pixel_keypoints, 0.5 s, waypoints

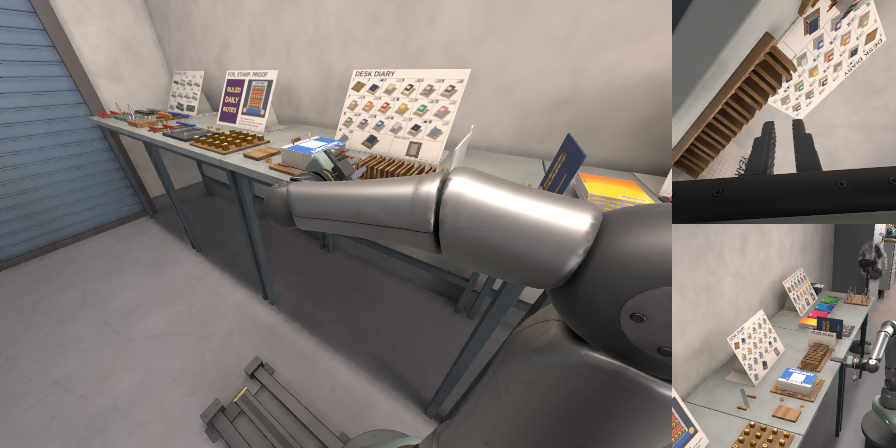R 49 -133 519, 57 -46 69, -61 -79 -3, 16. Base. Head -9 34. Camera 256, 0 -83 -56

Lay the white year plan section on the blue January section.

R562474327594443338576433371 B500500500
